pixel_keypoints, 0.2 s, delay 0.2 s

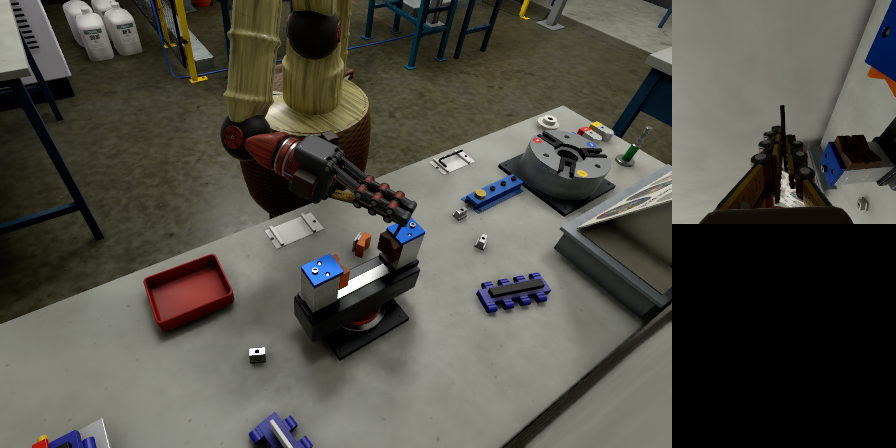R 95 -17 616, 87 46 -18, -19 65 74, 4. Camera 692, 7 -68 -73

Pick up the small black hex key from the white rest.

R494442516563486516560498511
